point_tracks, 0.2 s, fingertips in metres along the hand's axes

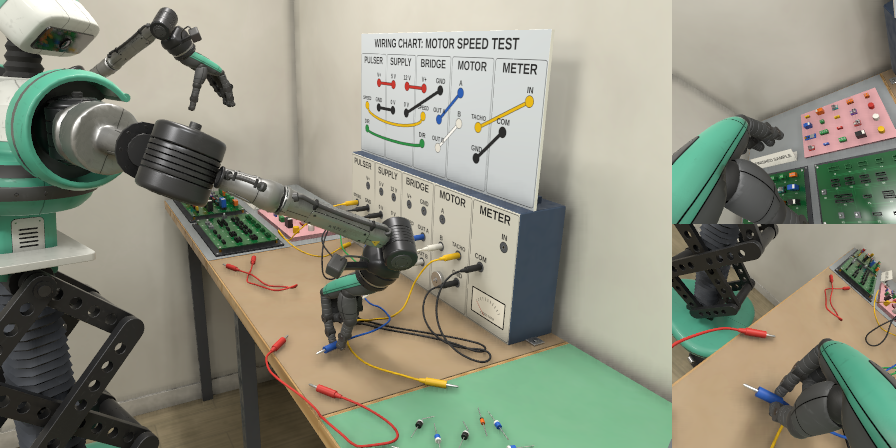R 2 194 962, -7 97 24, -62 -23 75, 0, tips 15 37 124, 16 57 126, 7 45 63, -10 42 56, -22 42 51. L -319 -308 1466, 1 95 31, -70 23 -67, 96, tips 15 12 123, 21 -106 124, 4 -106 125, -13 -107 122, -28 -104 102. Base. Camera 510, -1 -95 -31
0: (341.5, 270.9, 0.933)
1: (339.8, 340.6, 0.954)
2: (332.5, 336.0, 0.969)
3 thumb: (0.015, 0.037, 0.124)
4 index: (0.016, 0.057, 0.126)
5 middle: (0.007, 0.045, 0.063)
6 ring: (-0.010, 0.042, 0.056)
7 little: (-0.022, 0.042, 0.051)
10: (207.1, 54.4, 1.429)
11: (191.3, 105.1, 1.427)
12: (229.7, 101.1, 1.505)
13 thumb: (0.015, 0.012, 0.123)
14 index: (0.021, -0.106, 0.124)
15 middle: (0.004, -0.106, 0.125)
16 ring: (-0.013, -0.107, 0.122)
17 little: (-0.028, -0.104, 0.102)
base: (0.000, 0.000, 0.000)

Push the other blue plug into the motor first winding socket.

0: (345.7, 255.7, 0.931)
1: (342.6, 325.8, 0.953)
2: (336.5, 321.0, 0.969)
3 thumb: (0.016, 0.048, 0.121)
4 index: (0.018, 0.045, 0.122)
6 ring: (-0.011, 0.042, 0.057)
7 little: (-0.021, 0.042, 0.051)
10: (207.1, 54.5, 1.429)
11: (191.3, 105.1, 1.427)
12: (229.7, 101.2, 1.505)
